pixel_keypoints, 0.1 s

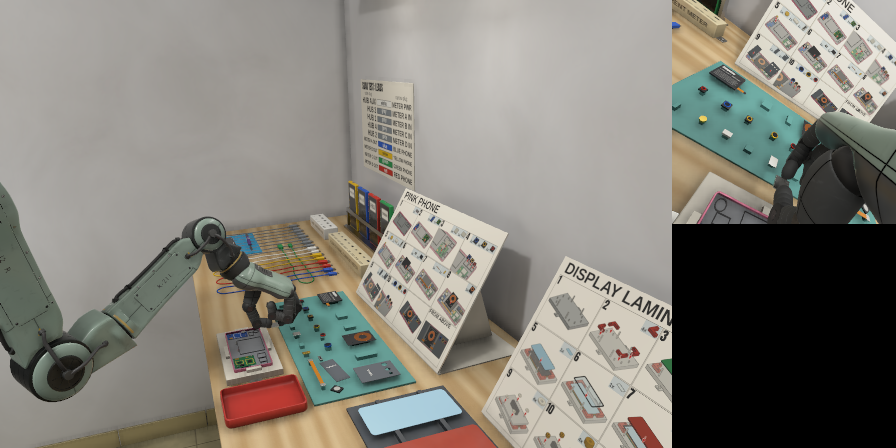R -130 224 1190, 6 95 29, 98 -11 17, 1, tips 22 41 129, 24 71 131, 8 52 83, -13 50 73. Camera 603, -5 -95 -29

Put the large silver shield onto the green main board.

R423589467424669467431668466t500502499i500498499m500500500r500500500
